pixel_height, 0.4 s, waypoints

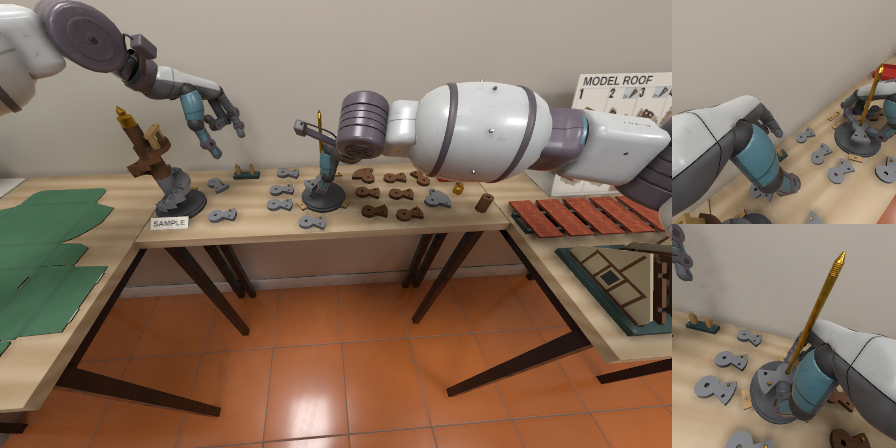R -36 377 503, -31 95 3, 8 0 100, 18, tips 24 31 133, 26 84 136, 9 55 81. L -256 268 520, 28 96 -8, -28 0 -96, 51, tips 22 -9 153, 21 -107 154, 8 -54 92. Base. Camera 433, 0 73 68, 100 0 0

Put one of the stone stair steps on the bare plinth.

R322193013500499500485t500502499i500495499m500500498 L227139165500500501501t500500500i500500500m500500498 B500500500
